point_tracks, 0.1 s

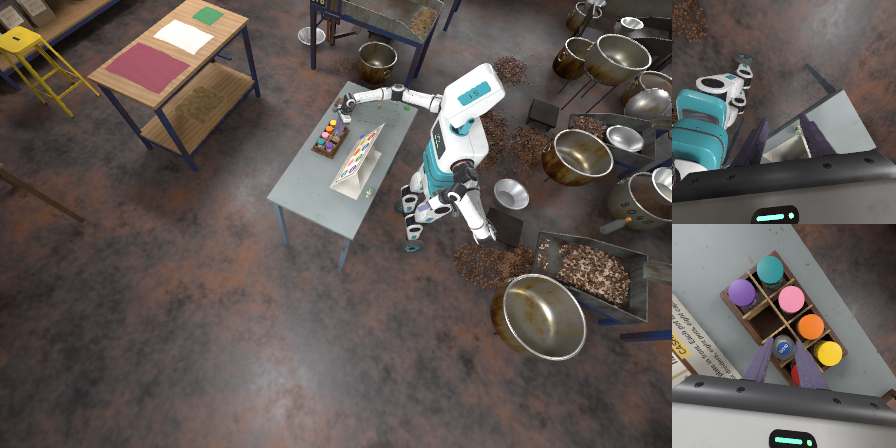R 11 -626 1982, -27 46 84, -32 -87 38, 41. L 445 -90 1464, -22 16 96, -85 46 -27, 57. Base. Camera 1615, 7 -42 -91
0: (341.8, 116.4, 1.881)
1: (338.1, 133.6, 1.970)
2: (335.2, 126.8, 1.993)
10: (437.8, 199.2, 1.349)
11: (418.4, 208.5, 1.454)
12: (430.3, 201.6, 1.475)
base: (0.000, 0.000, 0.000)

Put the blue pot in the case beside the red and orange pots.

0: (341.7, 117.7, 1.891)
1: (338.3, 135.5, 1.978)
2: (334.8, 127.2, 2.006)
10: (437.9, 199.2, 1.349)
11: (418.5, 208.4, 1.454)
12: (430.3, 201.6, 1.475)
